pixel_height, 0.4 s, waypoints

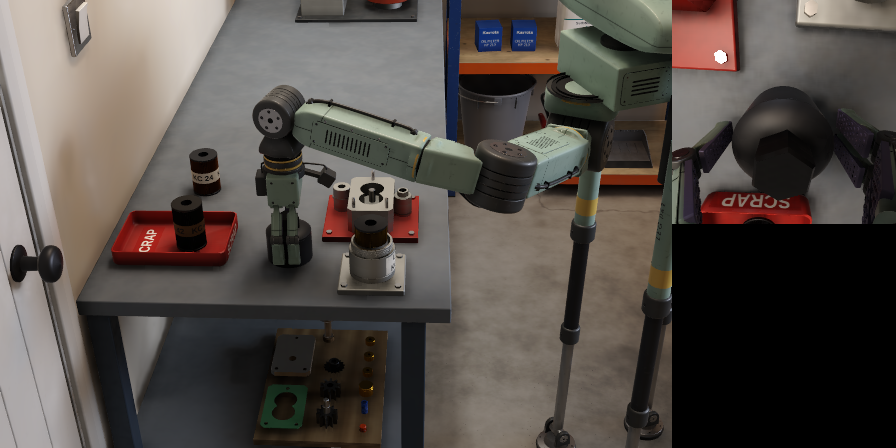R -113 886 1393, 0 100 0, -3 0 -100, 99. Base. Camera 916, -2 52 85, 100 4 0

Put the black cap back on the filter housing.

R288240030500500500465 B500500500
